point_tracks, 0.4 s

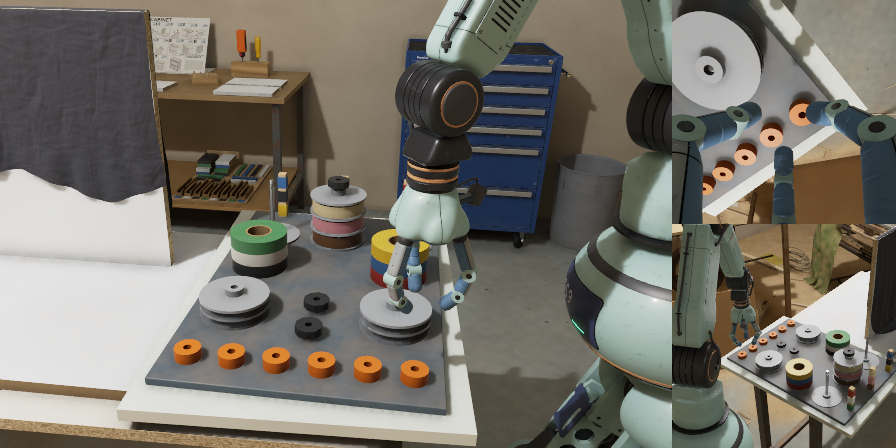R 110 90 758, -1 91 41, 18 41 -90, 43, tips 0 -30 147, 25 14 147, -25 15 146. Base. Camera 554, 2 -91 -41
0: (428.7, 206.7, 0.708)
1: (414.3, 281.4, 0.786)
2: (429.5, 306.8, 0.730)
3: (0.000, -0.030, 0.147)
4: (0.025, 0.014, 0.147)
5: (-0.025, 0.015, 0.146)
base: (0.000, 0.000, 0.000)

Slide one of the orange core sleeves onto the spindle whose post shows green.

0: (427.5, 248.3, 0.691)
1: (412.3, 321.0, 0.768)
2: (428.8, 349.9, 0.712)
4: (0.025, 0.015, 0.147)
5: (-0.025, 0.015, 0.147)
